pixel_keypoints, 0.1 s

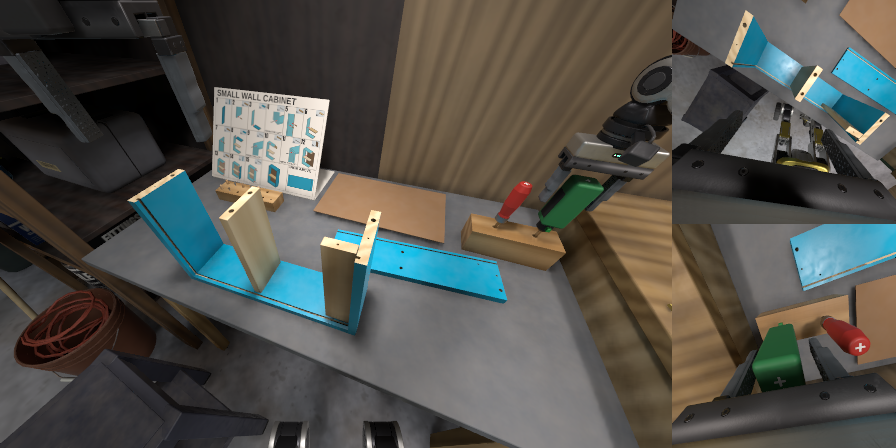R 474 -50 458, -1 72 69, -93 -27 26, 68. L -201 -100 233, 0 71 70, 100 0 0, 110. Base. Head 0 44. Camera 461, 0 -72 -70

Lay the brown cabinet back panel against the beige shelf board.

R810329403777438419720424423 L197110501 B500500500
